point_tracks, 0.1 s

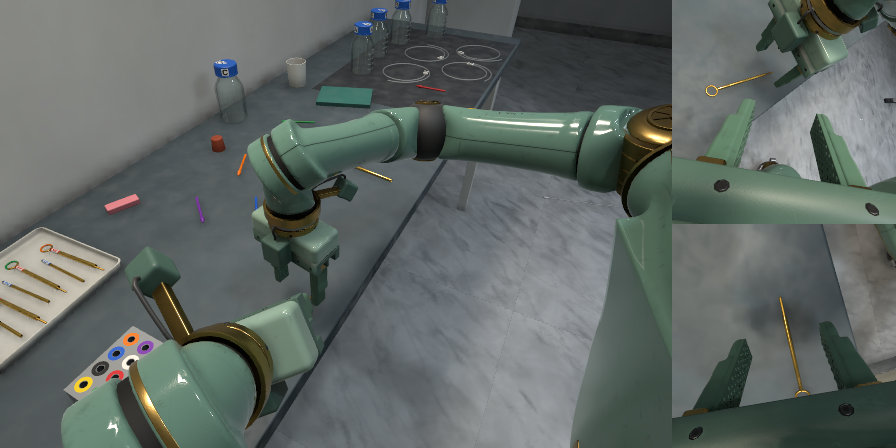R -53 86 613, 0 75 67, 78 41 -46, 60. L -59 91 417, 12 -7 99, 91 -39 -14, 50. Camera 517, 0 -75 -66
0: (292.7, 220.2, 0.533)
1: (278.3, 269.7, 0.632)
2: (319.8, 296.2, 0.595)
10: (229.3, 365.1, 0.298)
11: (306.7, 303.5, 0.412)
12: (243.3, 328.7, 0.421)

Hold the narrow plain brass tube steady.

0: (293.9, 223.4, 0.537)
1: (279.2, 272.2, 0.635)
2: (320.3, 298.9, 0.598)
10: (208.2, 387.7, 0.299)
11: (287.8, 300.0, 0.408)
12: (235.0, 338.4, 0.423)
